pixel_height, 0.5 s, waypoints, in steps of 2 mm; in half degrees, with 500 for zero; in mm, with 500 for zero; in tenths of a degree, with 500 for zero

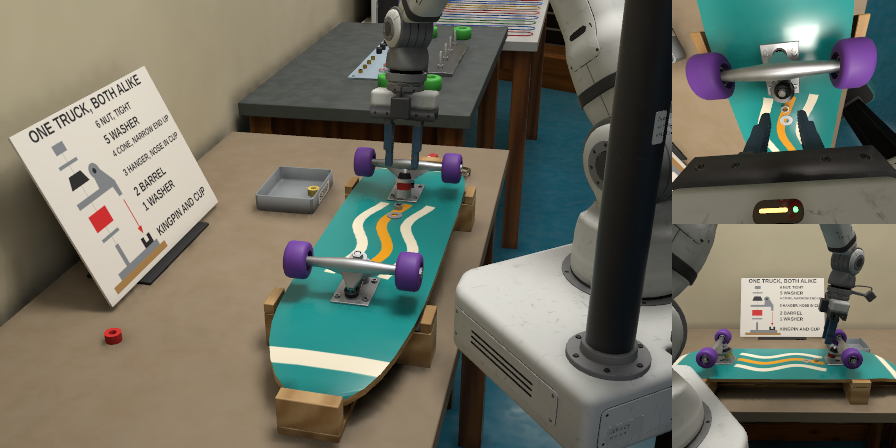R 101 516 1350, -5 99 -16, 96 1 -27, 34. Base. Camera 1489, -1 43 90, 100 3 0

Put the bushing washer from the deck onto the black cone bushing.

R393193467519500494500 B500500500
